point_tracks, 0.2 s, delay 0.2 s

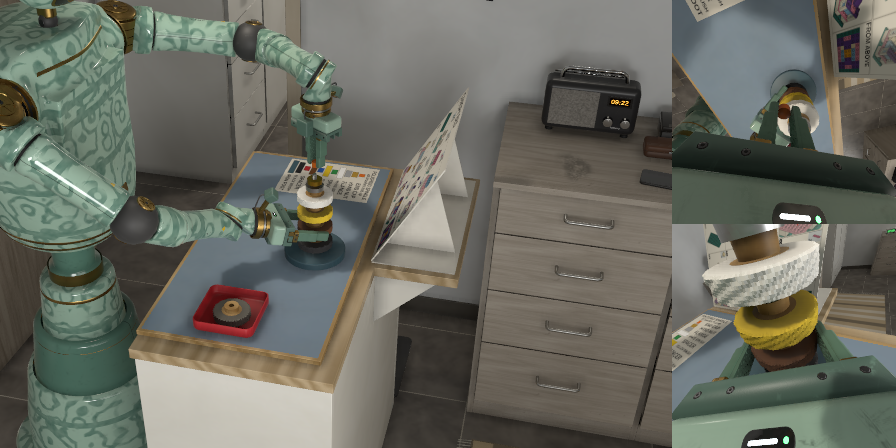R -43 5 2102, 92 5 40, 32 50 -80, 77. L -44 -143 2069, -1 83 56, 72 40 -57, 17. Base. Camera 1245, 1 -83 -55
0: (265.5, 222.6, 2.054)
1: (309.3, 214.4, 2.141)
2: (322.5, 236.2, 2.063)
10: (315.2, 110.3, 2.002)
11: (321.1, 161.8, 2.058)
12: (309.4, 155.8, 2.080)
base: (0.000, 0.000, 0.000)

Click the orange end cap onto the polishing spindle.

0: (265.4, 222.6, 2.054)
1: (309.9, 215.4, 2.137)
2: (321.8, 235.0, 2.067)
10: (314.4, 113.3, 1.945)
11: (318.2, 164.4, 2.008)
12: (310.8, 161.6, 2.017)
